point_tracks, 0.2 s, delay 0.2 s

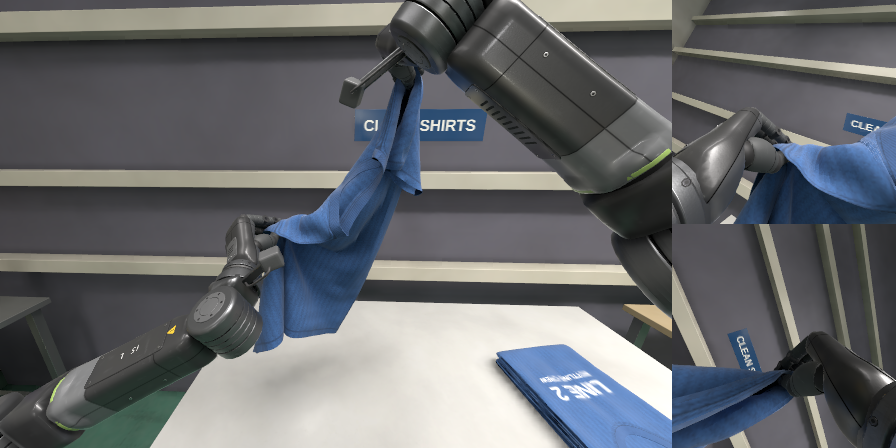R 122 -250 431, 43 10 90, -42 -86 30, 0, tips 13 43 124, 22 50 126, 3 50 127, -12 47 122, -28 49 109. L -120 6 505, 41 -17 89, 65 74 -16, 0, tips 15 -40 125, 22 -53 127, 1 -51 126, -12 -47 122, -27 -48 109. Base. Head 3 17. Camera 723, 0 -96 -30
0: (389.0, 23.7, 0.323)
1: (407.7, 84.3, 0.428)
2: (401.9, 76.4, 0.434)
3: (0.013, 0.043, 0.124)
4: (0.022, 0.050, 0.126)
5: (0.003, 0.050, 0.127)
6: (-0.012, 0.047, 0.122)
7: (-0.028, 0.049, 0.109)
10: (229.8, 239.8, 0.397)
11: (279.3, 229.6, 0.503)
12: (273.2, 222.4, 0.506)
13: (0.015, -0.040, 0.125)
14: (0.022, -0.053, 0.127)
15: (0.001, -0.051, 0.126)
16: (-0.012, -0.047, 0.122)
17: (-0.027, -0.048, 0.109)
base: (0.000, 0.000, 0.000)
head: (0.052, 0.298)

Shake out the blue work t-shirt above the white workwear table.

0: (436.3, 15.9, 0.311)
1: (429.8, 84.3, 0.423)
2: (425.1, 75.0, 0.427)
3: (0.022, 0.083, 0.098)
4: (0.018, 0.025, 0.112)
5: (0.005, 0.035, 0.118)
10: (204.5, 183.7, 0.372)
11: (259.6, 191.8, 0.482)
12: (255.3, 183.0, 0.484)
13: (0.021, -0.084, 0.099)
14: (0.018, -0.025, 0.112)
15: (0.005, -0.038, 0.119)
